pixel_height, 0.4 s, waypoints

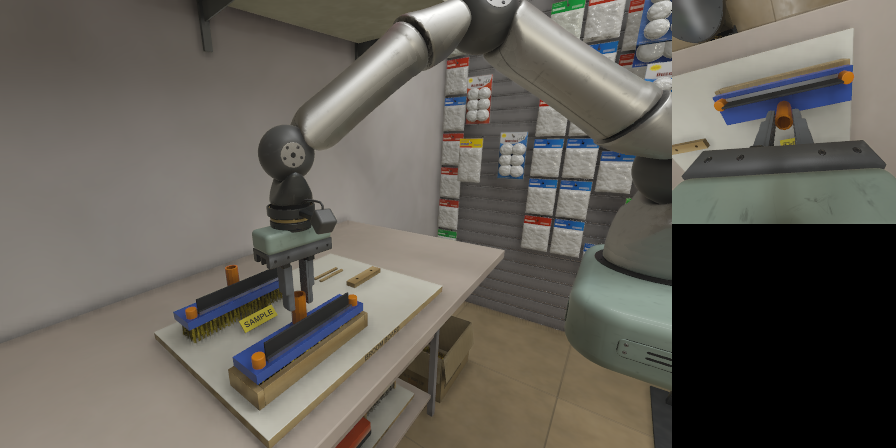R -69 250 454, 0 100 0, -76 0 -65, 23. Camera 358, -1 28 96, 100 4 0

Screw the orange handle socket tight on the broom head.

R297297108500602500495
